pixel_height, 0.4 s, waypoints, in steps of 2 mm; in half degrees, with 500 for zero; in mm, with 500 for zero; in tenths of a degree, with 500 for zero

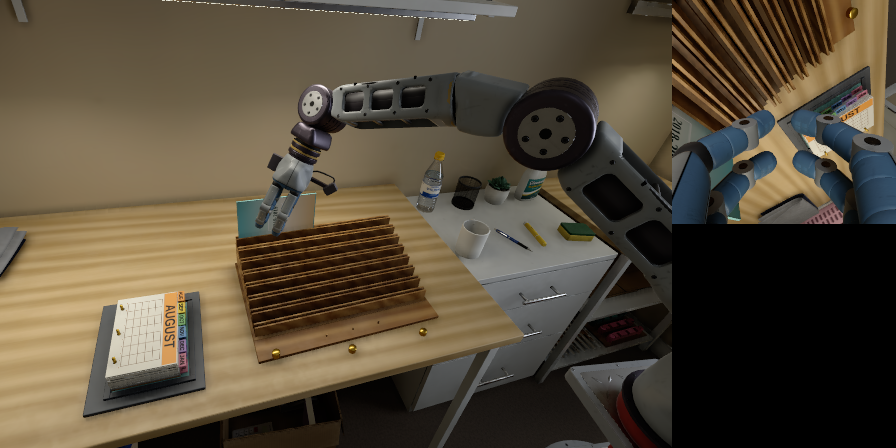R -89 469 634, -36 89 -28, -8 -33 -94, 12, tips 19 -14 147, 18 14 146, -18 14 147, -18 -14 147. Base. Camera 1458, 6 58 81, 100 -10 0

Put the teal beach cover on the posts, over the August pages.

R293190512544463481499i500501500m500500500r500500500
